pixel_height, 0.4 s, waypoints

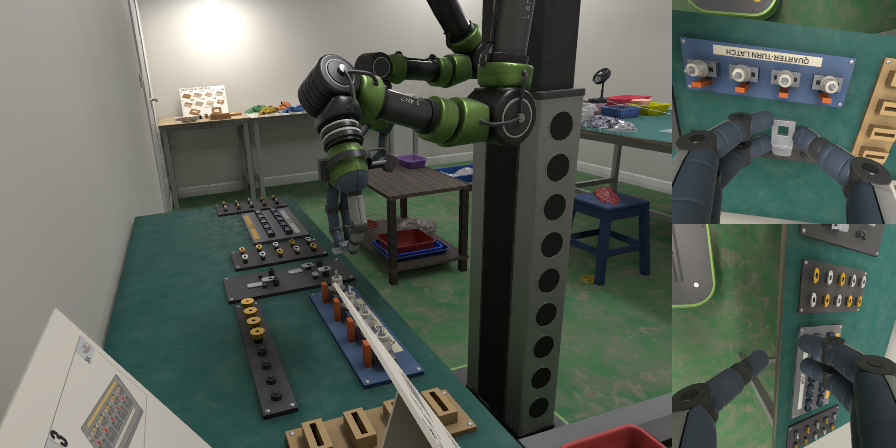R 52 260 1296, -42 88 -22, -78 -48 -40, 26, tips 0 -22 145, 12 21 147, -12 21 147. L 4 270 729, -2 100 4, 32 5 -95, 14, tips 0 15 145, 12 -16 146, -12 -16 146. Base. Camera 450, -2 31 95, 100 6 0

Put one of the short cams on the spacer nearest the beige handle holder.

R361160190500500500499i500500500m500500500 L375302101499500500486t500490496i500508497m500508497 B500500500
